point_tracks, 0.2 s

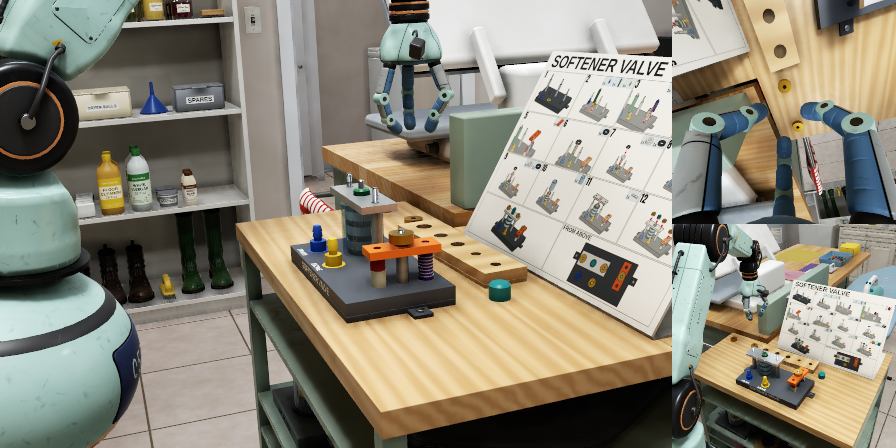R 117 -155 1189, 5 96 26, -87 -8 48, 41, tips 0 -28 147, 25 14 146, -25 15 147. Base. Camera 340, -5 -96 -26
0: (409.0, 41.5, 1.158)
1: (429.9, 122.2, 1.174)
2: (393.0, 121.5, 1.204)
3: (0.000, -0.028, 0.147)
4: (0.025, 0.014, 0.146)
5: (-0.025, 0.015, 0.147)
base: (0.000, 0.000, 0.000)

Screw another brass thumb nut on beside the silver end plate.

0: (409.3, 64.4, 1.173)
1: (431.1, 143.2, 1.193)
2: (393.3, 142.8, 1.217)
3: (0.000, -0.029, 0.147)
4: (0.025, 0.013, 0.147)
